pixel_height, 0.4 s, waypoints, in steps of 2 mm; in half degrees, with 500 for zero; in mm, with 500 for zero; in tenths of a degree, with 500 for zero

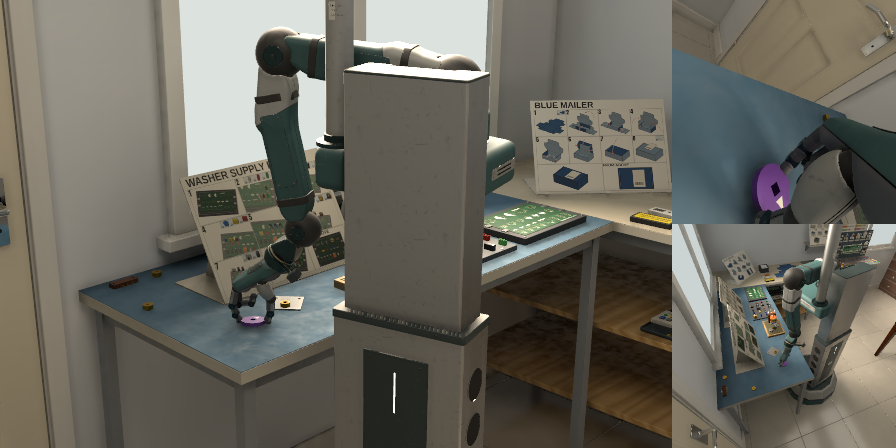R -182 829 1940, 1 99 14, -99 0 11, 29, tips 15 15 124, 15 75 125, 6 44 70. Base. Camera 1625, 0 31 95, 100 1 0

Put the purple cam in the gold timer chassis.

R252316398474539508496t500502500i500497500m500500500 B500500500
